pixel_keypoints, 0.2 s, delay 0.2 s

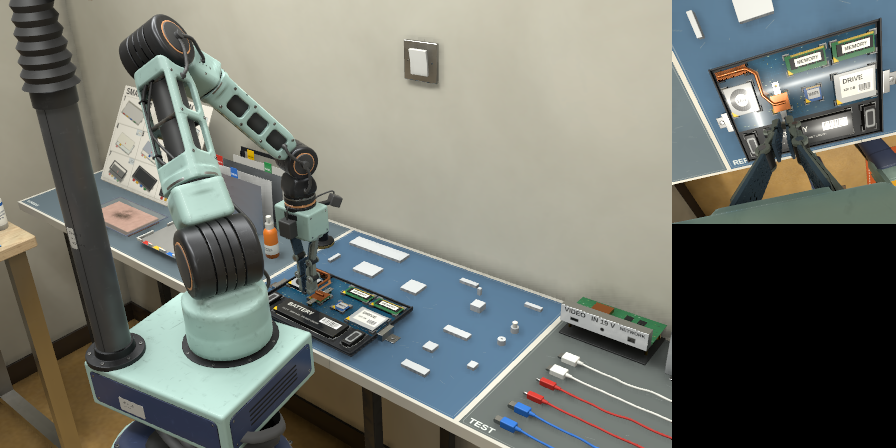R -59 123 1551, 6 89 46, 75 26 -61, 8. Base. Camera 1655, -6 -89 -45

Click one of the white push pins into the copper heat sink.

R467522504469594503476598506 B500500500
